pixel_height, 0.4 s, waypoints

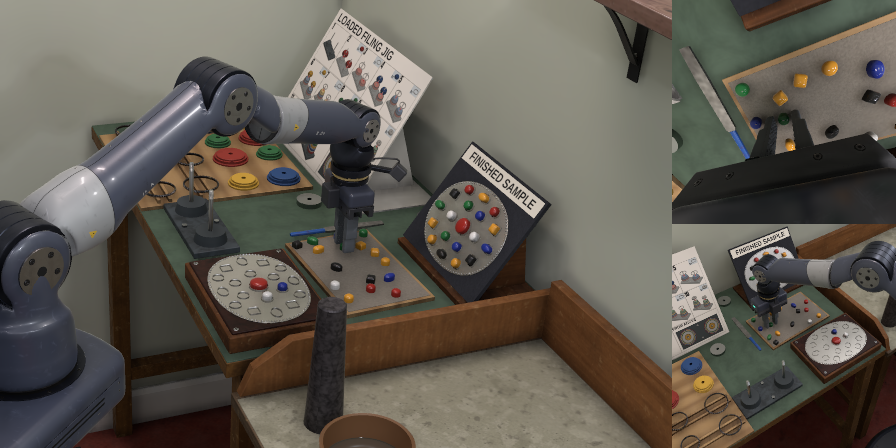R 79 946 1726, 0 100 0, 40 0 -92, 23. Camera 972, 3 47 88, 100 -7 0

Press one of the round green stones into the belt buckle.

R344240027500500500477
